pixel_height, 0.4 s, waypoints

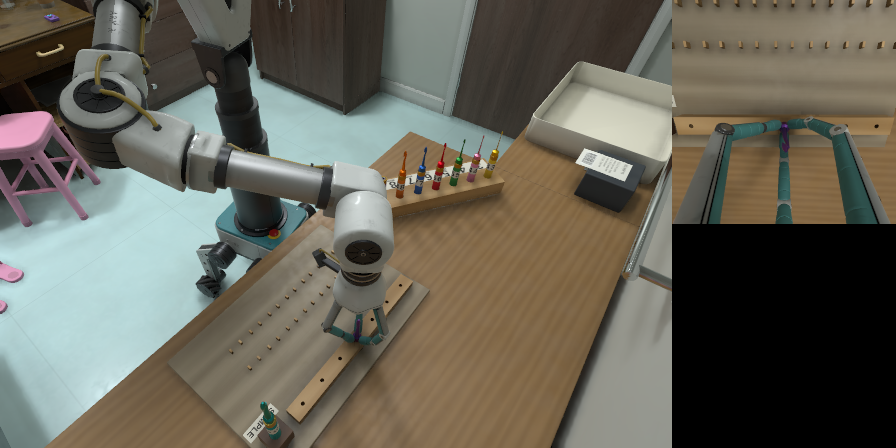R 31 688 350, 0 100 0, 93 0 36, 10, tips 0 -11 199, 10 6 200, -9 6 199. Base. Camera 724, -1 74 67, 100 1 0

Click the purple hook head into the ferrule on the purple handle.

R357323067500503500490t500513496i482489492m517490492 B500500500
